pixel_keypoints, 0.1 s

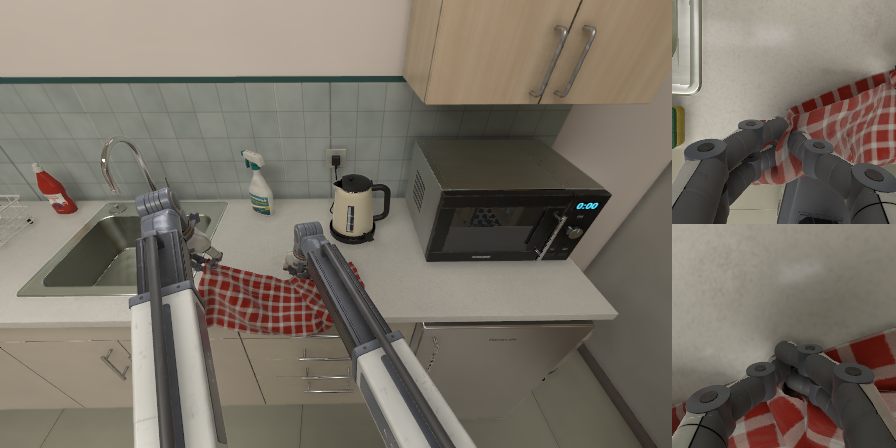R -131 161 972, -24 55 80, 97 16 18, 0, tips 0 -4 146, 12 1 147, -12 8 146. L -345 110 800, 6 59 80, 100 -6 -4, 0, tips 0 11 146, 12 -5 147, -12 -7 147. Camera 763, 0 -77 -63

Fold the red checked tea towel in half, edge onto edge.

R465547502456572502462573502t500512494i500491495m500492497 L349521495373557496369557496t500488495i500509496m500509496
